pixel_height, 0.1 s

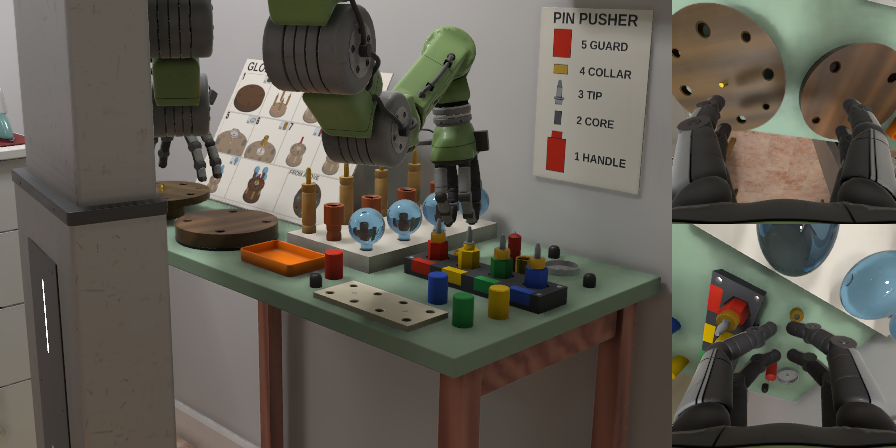R 200 370 1470, 12 99 -3, 32 -1 95, 9, tips 18 -15 144, 18 11 144, -18 11 145, -18 -12 144. L -283 339 1710, 0 100 0, 77 0 -64, 126, tips 18 74 147, 18 -74 147, -18 -74 147, -18 74 147. Base. Camera 448, 0 25 97, 100 0 0

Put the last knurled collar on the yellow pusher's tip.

R455215079499482499529t500487501i500516502m500517502r500484502 L181167109500500500500
